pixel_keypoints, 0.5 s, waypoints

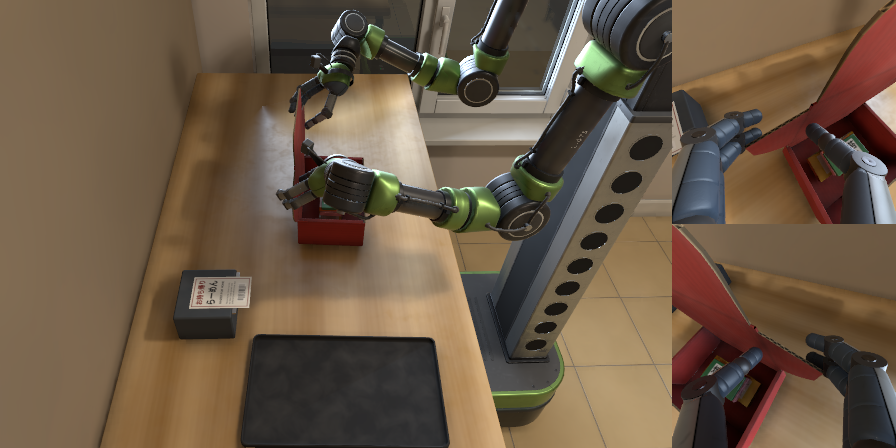R -79 -259 1284, -66 73 17, -52 -61 60, 47, tips 0 -33 145, 12 32 146, -12 32 147. L -84 -75 1100, -64 14 75, 55 -60 58, 48, tips 0 33 145, 12 -32 146, -12 -32 147. Base. Camera 928, 3 -70 -72

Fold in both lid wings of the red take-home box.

R506293486472356495466330502t500500500i500500500m500500500 L504415524468427512456461504t500500500i500499500m500500500 B500500500
